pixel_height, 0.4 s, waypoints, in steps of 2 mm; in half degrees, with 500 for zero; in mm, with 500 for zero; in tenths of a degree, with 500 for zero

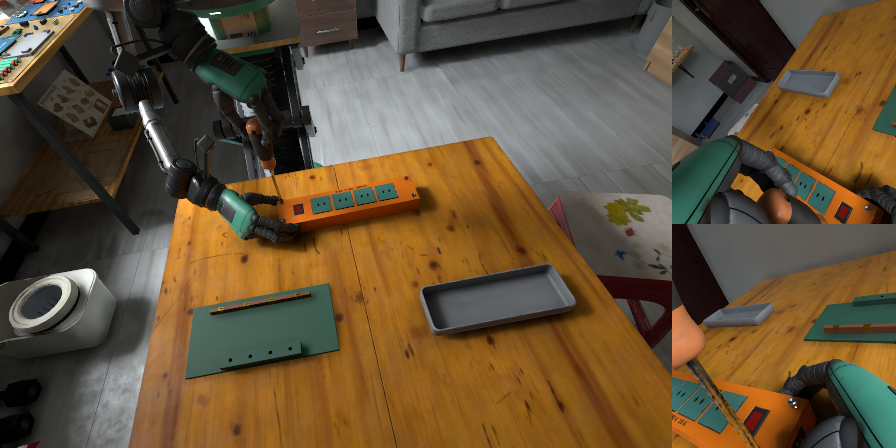R -159 533 477, 78 55 31, 37 0 -93, 68, tips 15 6 124, 23 90 125, 6 89 125, -10 43 56, -22 42 51. L -171 342 494, 4 100 3, -94 3 33, 24, tips 14 -27 124, 23 -65 125, 6 -67 126, -10 -43 56, -21 -38 54. Base. Camera 1237, -8 77 64, 99 10 0

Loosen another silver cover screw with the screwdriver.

R286215352500500500485t503529497i500484500m500484498r500499500l501500500 L259135446500432499485t503473491i498512496m499515494r500500500l501500500 B500500500
